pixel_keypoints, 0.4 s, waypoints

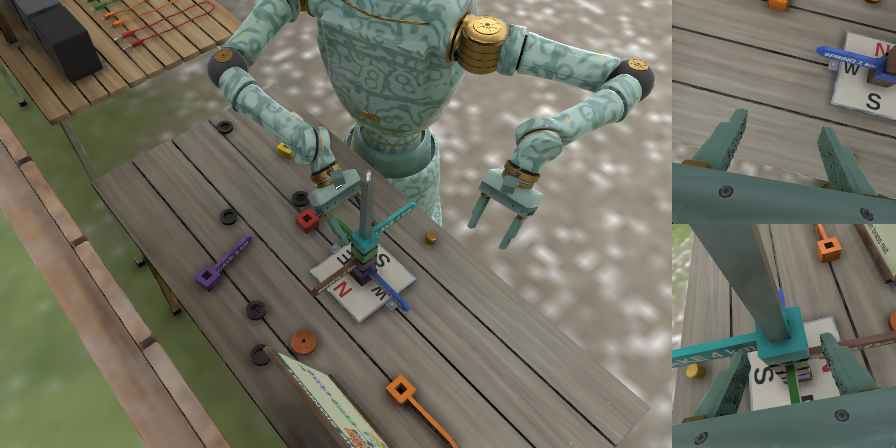R 47 14 1218, 48 85 21, -77 52 -37, 68. L 314 18 1160, -33 84 44, -68 -53 51, 68. Base. Camera 1871, -1 -58 -81

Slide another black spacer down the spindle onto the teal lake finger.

R482396491524456492491486493 L677435501 B500500500
